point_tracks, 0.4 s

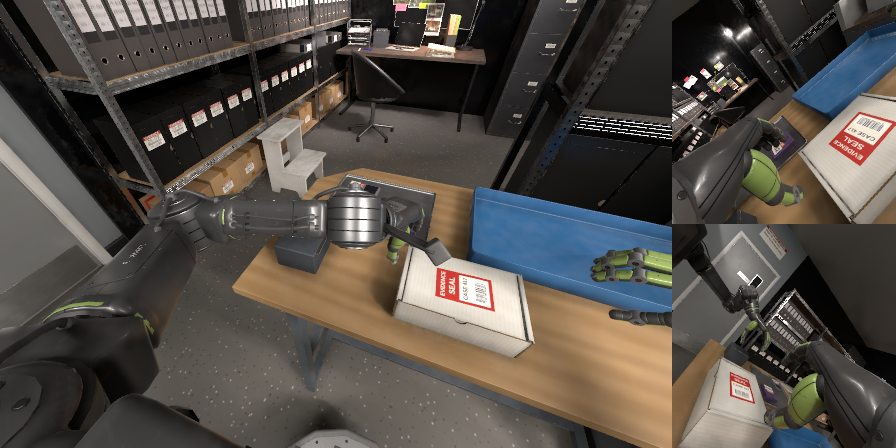R 428 110 396, -59 18 79, -56 -79 -23, 70, tips 15 4 124, 21 89 125, 4 89 125, -13 90 122, -28 92 108. L 136 35 509, 22 57 79, -57 73 -37, 71, tips 15 -4 124, 21 -89 126, 4 -90 126, -13 -90 122, -27 -92 108. Base. Head 20 43. Camera 548, 0 -73 -68
0: (758.0, 297.6, 0.301)
1: (620.3, 314.8, 0.406)
2: (602.1, 272.3, 0.385)
3: (0.015, 0.004, 0.124)
4: (0.021, 0.089, 0.125)
5: (0.004, 0.089, 0.125)
6: (-0.013, 0.090, 0.122)
7: (-0.028, 0.092, 0.108)
10: (403.1, 202.3, 0.414)
11: (392.5, 258.5, 0.492)
12: (413.8, 223.9, 0.526)
13: (0.015, -0.004, 0.124)
14: (0.021, -0.089, 0.126)
15: (0.004, -0.090, 0.126)
16: (-0.013, -0.090, 0.122)
17: (-0.027, -0.092, 0.108)
base: (0.000, 0.000, 0.000)
head: (0.351, 0.751)

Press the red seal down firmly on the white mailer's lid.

done
